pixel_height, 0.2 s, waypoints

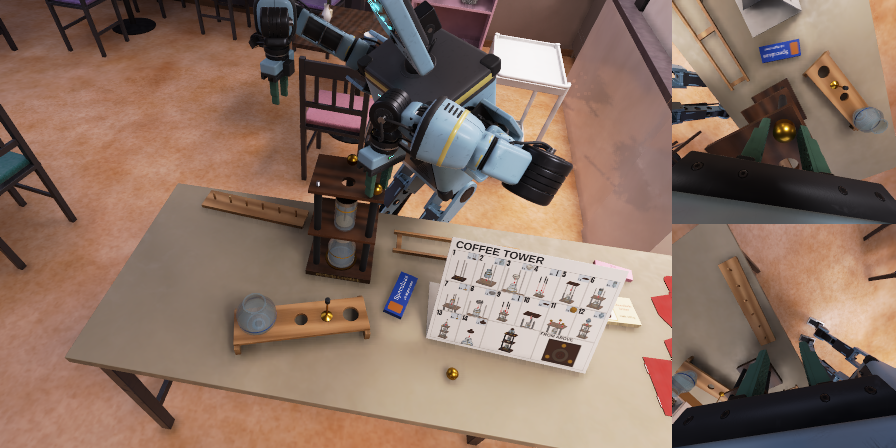R -137 604 1050, 0 100 1, 39 -1 92, 42. L 130 629 691, -1 100 -2, -77 -2 -64, 38. Base. Camera 993, 4 74 67, 100 -5 0

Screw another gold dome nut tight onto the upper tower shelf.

R279095389 L376187363500524499487 B500500500
